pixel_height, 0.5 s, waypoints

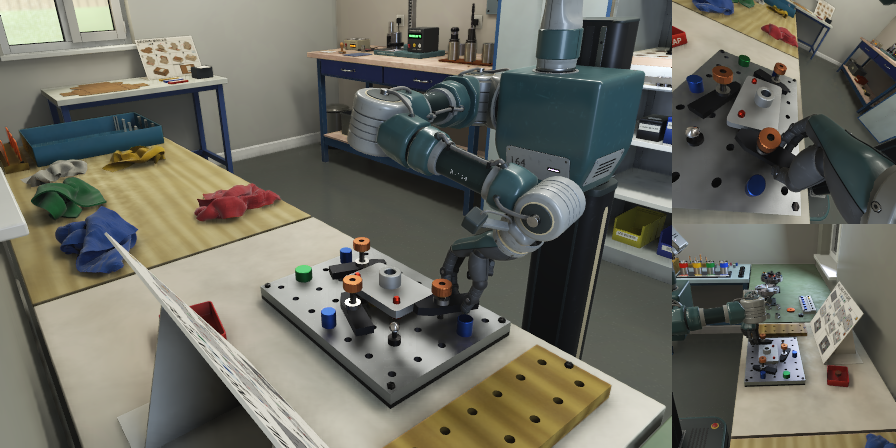R 182 456 699, -20 98 -8, -36 0 93, 24, tips 15 29 124, 23 67 125, 6 67 125, -10 41 57, -22 41 52. Base. Camera 484, -2 41 91, 100 4 0

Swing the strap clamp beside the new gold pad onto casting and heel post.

R462295040497534508485t504534485i498483494m499482492r499501499l500500500 B500500500
